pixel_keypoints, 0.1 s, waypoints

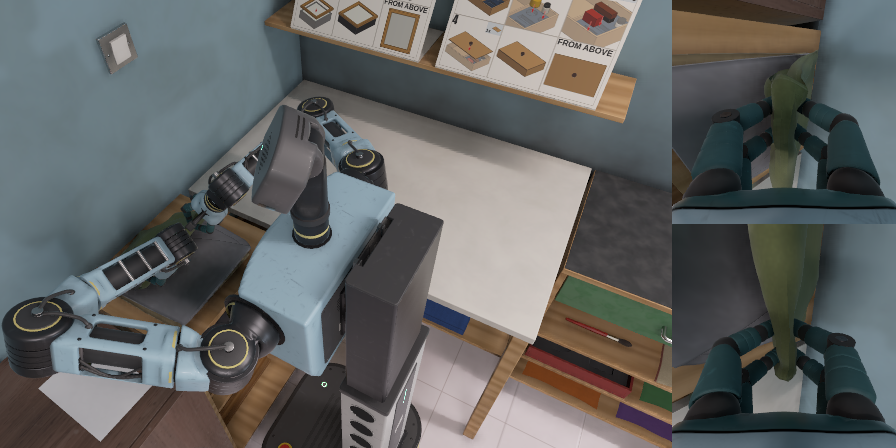R -352 -14 1274, -53 29 80, -70 -69 -21, 3, tips 18 -10 129, 19 9 129, -19 10 130, -19 -8 129. L -438 106 1172, -53 29 79, -69 -69 -21, 4, tips 19 13 129, 19 -8 128, -19 -7 128, -19 13 130. Base. Camera 1072, -2 -66 -75

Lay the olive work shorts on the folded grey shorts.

R388483507372506506369501507t500517492i500473484m500473483r500525485 L338563508321575507326583506t500482492i500524485m500523486r500470483 B500500500
